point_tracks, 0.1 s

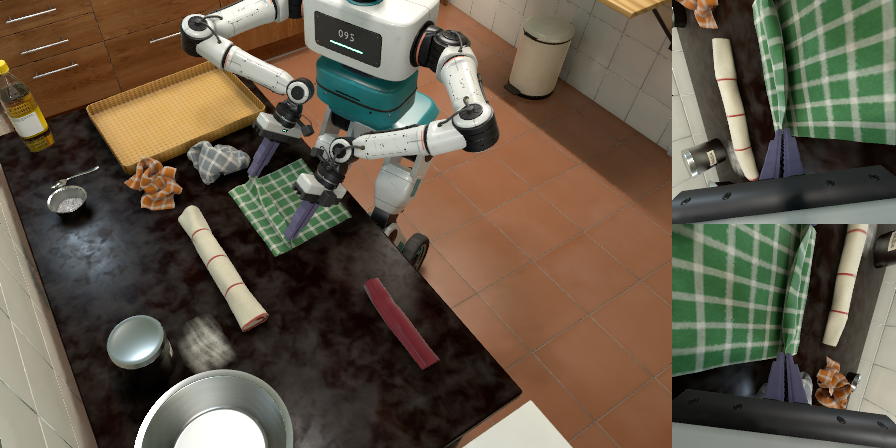R -223 -144 1539, -52 76 40, -67 -7 -74, 2. L -112 24 1411, -52 75 40, 67 7 74, 2. Base. Camera 1897, 0 -64 -77
0: (274.1, 134.4, 1.491)
1: (256.4, 171.0, 1.547)
2: (250.1, 169.8, 1.531)
10: (314.5, 195.3, 1.363)
11: (293.5, 232.7, 1.419)
12: (287.0, 232.1, 1.403)
base: (0.000, 0.000, 0.000)

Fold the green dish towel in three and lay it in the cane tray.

0: (279.3, 138.1, 1.511)
1: (260.3, 173.9, 1.564)
2: (254.7, 172.7, 1.549)
10: (318.7, 197.1, 1.377)
11: (296.3, 233.9, 1.430)
12: (290.7, 233.3, 1.415)
